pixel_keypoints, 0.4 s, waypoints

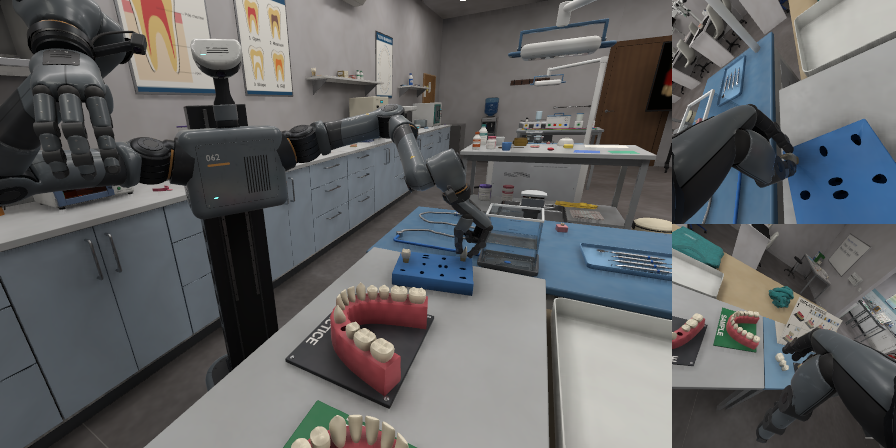R -298 -83 409, 5 94 34, 49 27 -83, 96, tips 17 -13 122, 29 106 123, 6 107 125, -18 107 121. L 331 66 811, -15 90 41, -98 -18 3, 2, tips 17 -33 124, 24 -58 125, 6 -43 75, -13 -40 66. Base. Camera 410, -5 -94 -33

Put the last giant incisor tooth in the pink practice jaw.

R239247500 L644466495626531495631532496t501490497i499510496m500500495r500500495 B500500500
